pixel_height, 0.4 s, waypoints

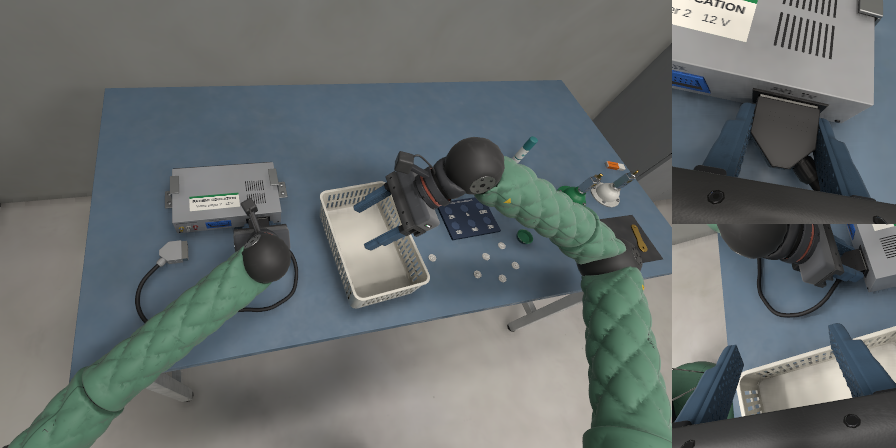R 144 556 331, -65 74 -15, -22 0 98, 70. L -64 754 420, -15 71 69, 98 0 22, 46. Camera 785, 13 85 50, 99 -15 0

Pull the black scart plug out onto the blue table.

R366225231501500499500 L259236033500500500490
